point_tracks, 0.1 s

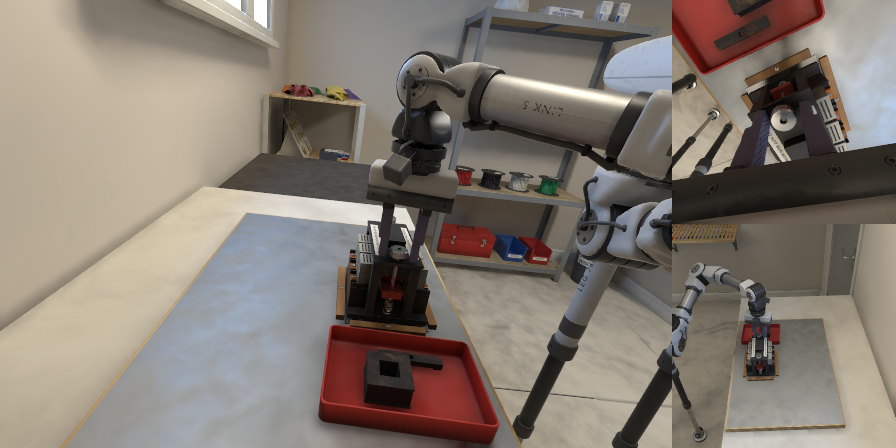R 91 37 501, -11 92 38, -96 -19 19, 34. Base. Camera 364, 10 -92 -38
0: (413.9, 167.1, 0.455)
1: (416.6, 252.1, 0.496)
2: (379.7, 244.7, 0.506)
base: (0.000, 0.000, 0.000)

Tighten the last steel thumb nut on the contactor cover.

0: (414.0, 167.3, 0.455)
1: (408.3, 248.9, 0.503)
2: (387.6, 248.3, 0.498)
